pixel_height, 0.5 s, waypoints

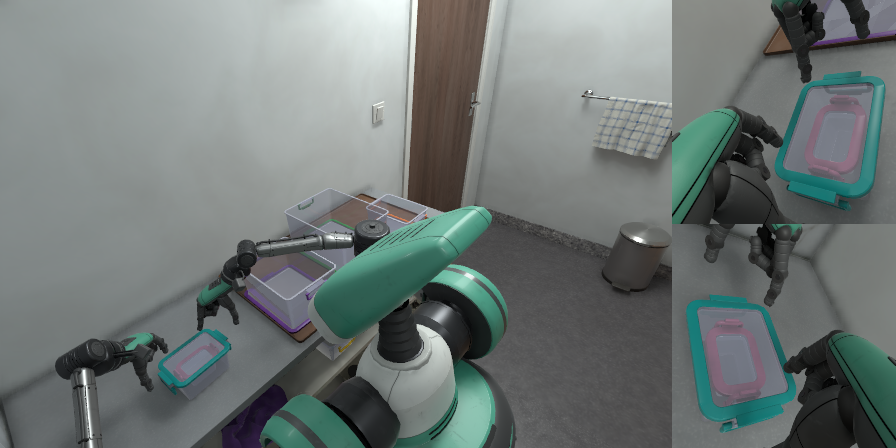R -367 741 694, -3 99 -13, -98 -5 -20, 56, tips 15 -2 124, 15 93 127, 6 44 74, -10 40 66, -21 39 59. L -477 740 563, 12 99 6, 2 6 -100, 58, tips 15 3 125, 15 -95 125, 6 -43 74, -10 -40 66, -21 -39 60. Base. Camera 866, -3 54 84, 100 6 0

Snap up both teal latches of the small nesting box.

R219320123475566502501t500499500i500504498m500500500r499500500l499500500 L151371123507437476499t501500500i500499500m500500500l501500500 B500500500
